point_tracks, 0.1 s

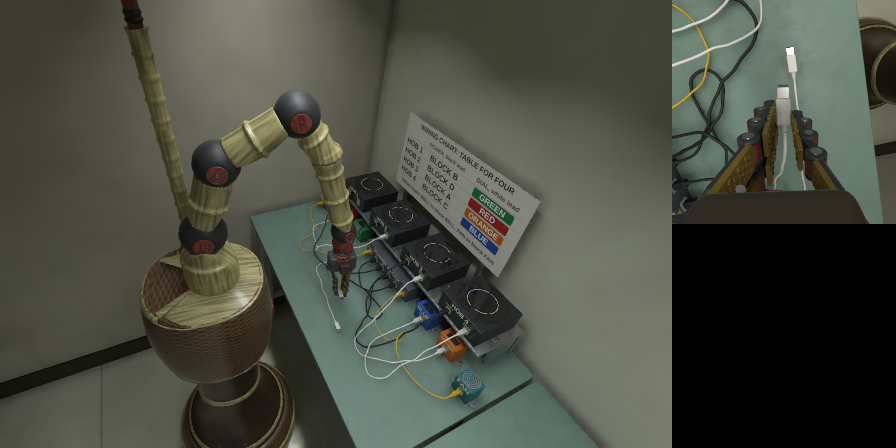R 14 239 1277, -4 79 61, -97 11 -20, 15. Base. Camera 1164, 7 -75 -65
0: (340.4, 265.0, 1.203)
1: (343.5, 287.9, 1.280)
2: (334.3, 289.4, 1.273)
base: (0.000, 0.000, 0.000)

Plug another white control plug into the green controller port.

0: (334.7, 248.8, 1.180)
1: (335.9, 273.1, 1.257)
2: (330.2, 274.3, 1.251)
